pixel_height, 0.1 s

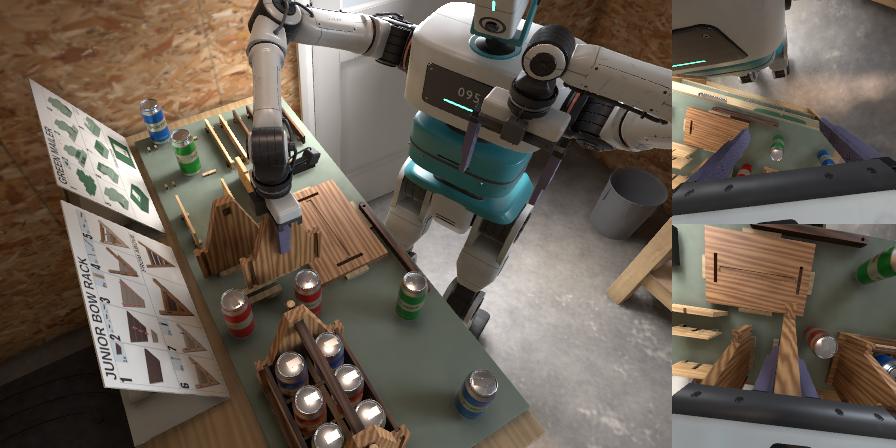R -111 786 581, -1 100 -1, 49 0 -87, 20. L 303 633 612, 0 100 0, 80 0 -59, 128. Base. Camera 967, 0 78 62, 100 0 0

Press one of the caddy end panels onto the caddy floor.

R302234181501500499480 L498179334500500500500 B500500500
